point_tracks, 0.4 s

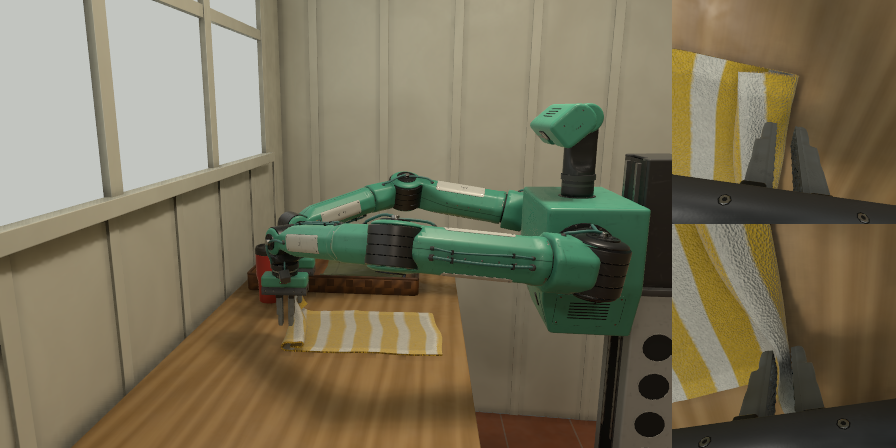R -114 208 1517, 1 98 21, -100 -1 8, 14. L -126 241 1358, 0 98 21, -100 -1 8, 14. Base. Camera 585, -1 -98 -21
0: (293.4, 255.8, 1.491)
1: (300.3, 297.1, 1.515)
2: (288.4, 296.8, 1.518)
10: (283.9, 273.3, 1.333)
11: (278.4, 318.8, 1.359)
12: (291.8, 319.2, 1.357)
base: (0.000, 0.000, 0.000)

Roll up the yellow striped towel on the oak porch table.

0: (293.6, 255.8, 1.491)
1: (299.3, 297.1, 1.516)
2: (289.9, 296.9, 1.518)
10: (286.9, 275.4, 1.334)
11: (272.7, 320.6, 1.362)
12: (303.2, 321.5, 1.356)
